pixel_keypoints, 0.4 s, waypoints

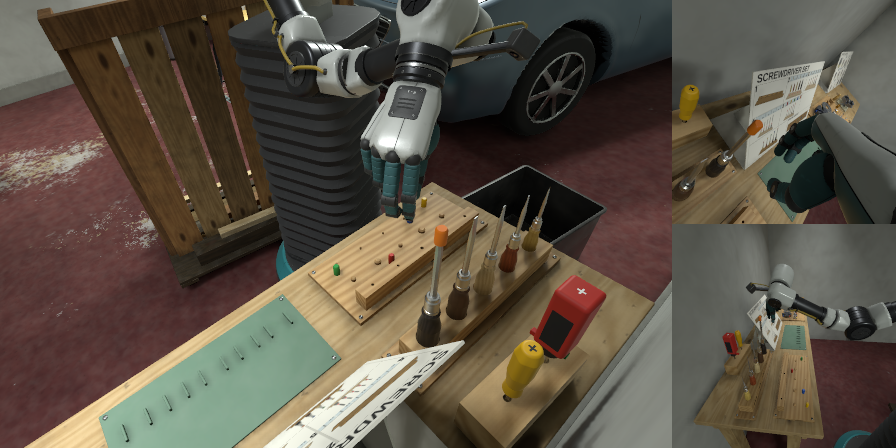R 92 -31 494, 6 77 63, -46 58 -67, 27, tips 15 26 124, 24 68 125, 7 67 125, -10 40 61, -22 39 56. Base. Camera 598, -9 -73 -68

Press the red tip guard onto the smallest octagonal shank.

R562407798565490749552511773t500500500i500500500m500501500r500500505l501500503
